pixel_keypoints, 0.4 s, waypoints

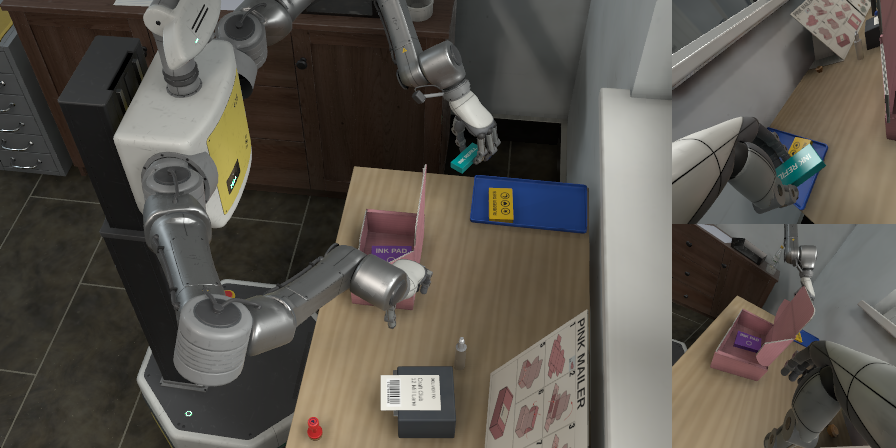R 126 154 1632, 6 65 76, 49 -68 54, 80, tips 11 3 134, 25 99 136, 7 99 135, -11 99 132. L 317 -167 1954, 7 65 76, -72 -50 49, 29, tips 15 -27 135, 25 -72 135, 7 -73 135, -11 -72 132. Base. Camera 2259, -6 -65 -76

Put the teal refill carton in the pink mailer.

R563560500553642501573590499t500501500i501500500m500500500r500500500 L583335508580384507585399509t500485496i499508498m500503499r500503499 B500500500
